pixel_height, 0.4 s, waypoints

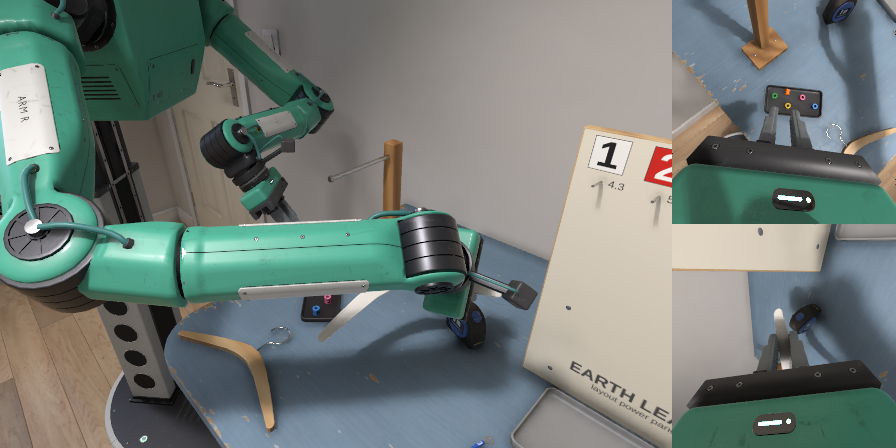R 184 396 493, 46 69 57, -30 72 -63, 17. L -95 416 710, 54 84 -8, -12 -1 -99, 19. Camera 554, -2 50 87, 100 4 0

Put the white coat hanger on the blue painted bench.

R488304146466503498483 L290223149500500500500
